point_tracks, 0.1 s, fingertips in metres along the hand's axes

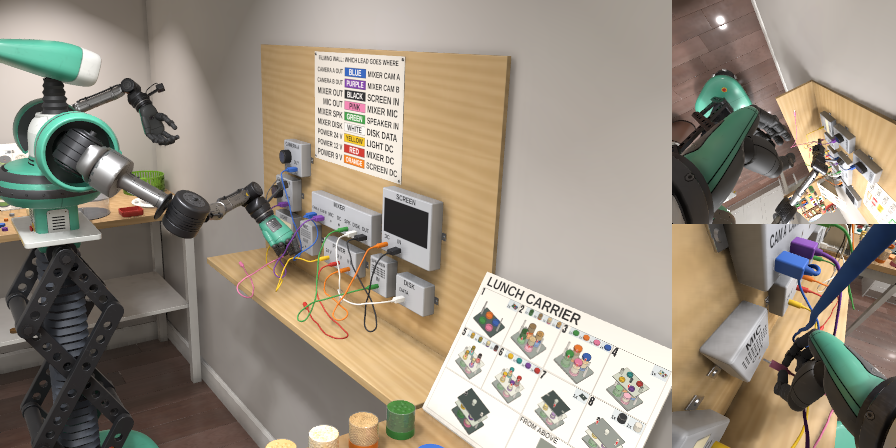R -126 89 2022, 30 75 59, 55 37 -75, 0, tips 18 36 107, 18 56 109, 7 46 62, -10 43 55, -22 42 50. L -534 -304 2240, 78 37 -51, 5 -85 -52, 20, tips 15 -29 124, 21 -64 125, 4 -65 125, -12 -65 122, -28 -67 109. Base. Camera 737, 1 -96 -28
0: (278.8, 222.9, 1.951)
1: (291.2, 251.6, 2.029)
2: (294.6, 254.3, 2.014)
3 thumb: (0.018, 0.036, 0.107)
4 index: (0.018, 0.056, 0.109)
5 middle: (0.007, 0.046, 0.062)
6 ring: (-0.010, 0.043, 0.055)
7 little: (-0.022, 0.042, 0.050)
10: (150.4, 120.8, 2.302)
11: (173.0, 125.6, 2.230)
12: (173.9, 136.8, 2.251)
13 thumb: (0.015, -0.029, 0.124)
14 index: (0.021, -0.064, 0.125)
15 middle: (0.004, -0.065, 0.125)
16 ring: (-0.012, -0.065, 0.122)
17 little: (-0.028, -0.067, 0.109)
base: (0.000, 0.000, 0.000)

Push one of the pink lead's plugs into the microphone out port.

0: (280.6, 222.0, 1.952)
1: (291.7, 251.3, 2.030)
2: (295.2, 254.1, 2.015)
3 thumb: (0.019, 0.048, 0.100)
4 index: (0.022, 0.044, 0.101)
6 ring: (-0.010, 0.044, 0.056)
10: (150.4, 120.8, 2.302)
11: (173.1, 125.6, 2.230)
12: (173.9, 136.8, 2.251)
